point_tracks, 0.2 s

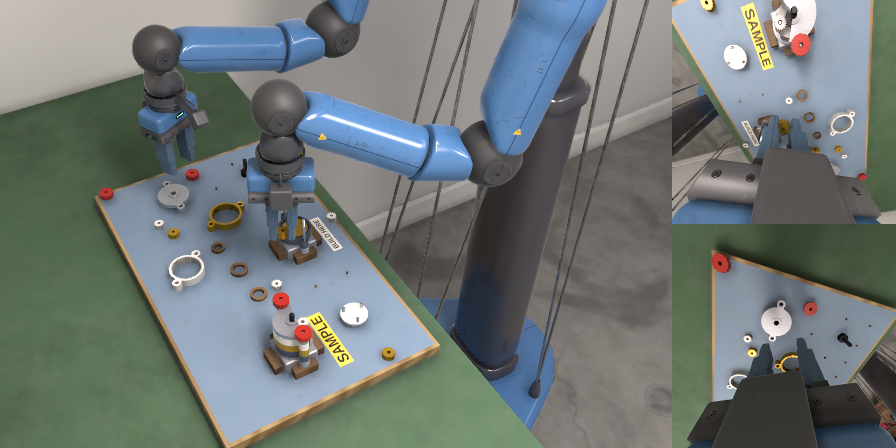R -278 -113 1390, 1 72 70, 56 -58 59, 36. L -81 7 1203, -2 73 69, -100 1 -5, 17. Base. Camera 1004, 0 -72 -70
0: (166.2, 102.8, 1.306)
1: (166.0, 167.6, 1.373)
2: (187.5, 150.6, 1.407)
10: (279.8, 166.8, 1.120)
11: (269.6, 228.0, 1.202)
12: (293.7, 227.7, 1.204)
base: (0.000, 0.000, 0.000)

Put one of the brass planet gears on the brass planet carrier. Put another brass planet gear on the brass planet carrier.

0: (165.5, 106.8, 1.315)
1: (164.8, 170.8, 1.382)
2: (186.3, 153.9, 1.416)
10: (280.4, 146.5, 1.160)
11: (276.5, 206.7, 1.243)
12: (289.2, 206.3, 1.244)
